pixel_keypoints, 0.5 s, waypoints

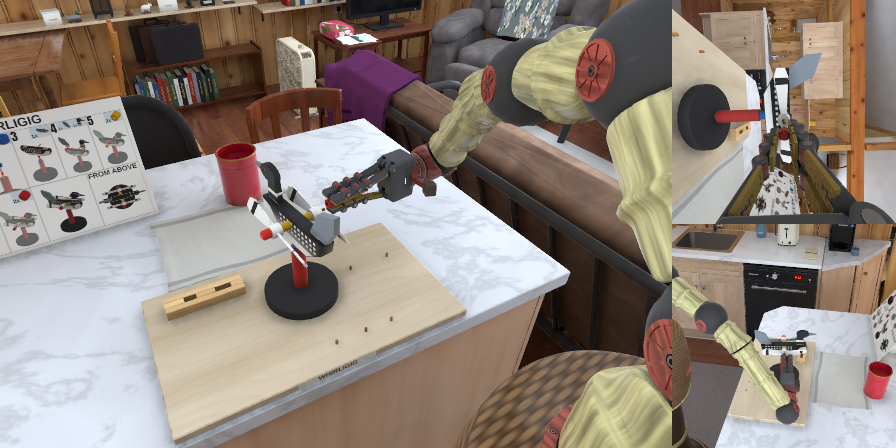R 2 -45 880, -81 36 -46, -1 -79 -61, 16. Base. Camera 692, -2 -80 -60

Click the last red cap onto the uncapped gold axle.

R548435494499473487500460498 B500500500
